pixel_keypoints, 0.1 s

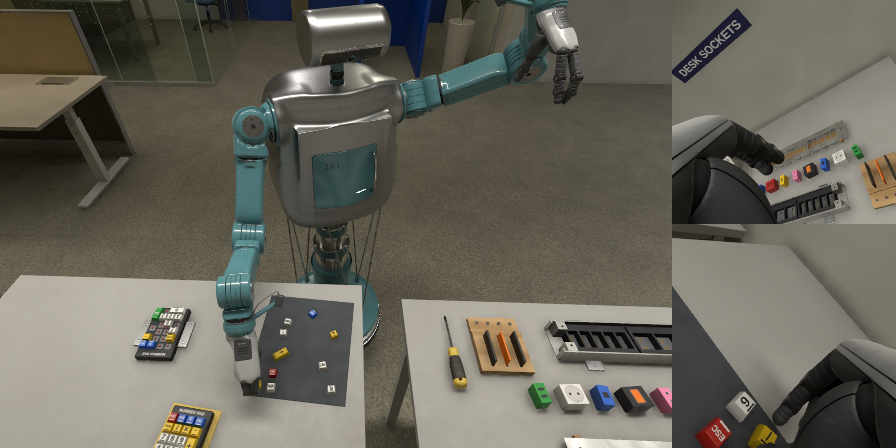R -178 350 787, -1 73 68, 14 67 -73, 10, tips 15 29 125, 15 65 125, 7 43 74. L 422 -286 737, -1 73 68, -35 -64 69, 96, tips 15 12 123, 21 -106 124, 4 -106 125. Base. Camera 819, 0 -73 -68

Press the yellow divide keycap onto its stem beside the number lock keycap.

R412696507420727503420743509t500503500i500498500m500500500 L726197500 B500500500
